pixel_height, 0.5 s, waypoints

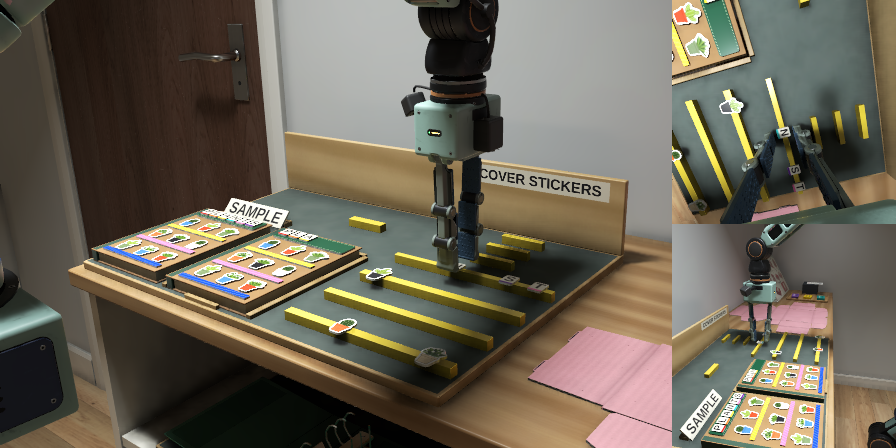R 129 348 889, -1 100 0, 66 1 75, 33. Camera 400, -2 33 94, 100 6 0

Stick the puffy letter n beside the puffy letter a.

R457255040500500500500
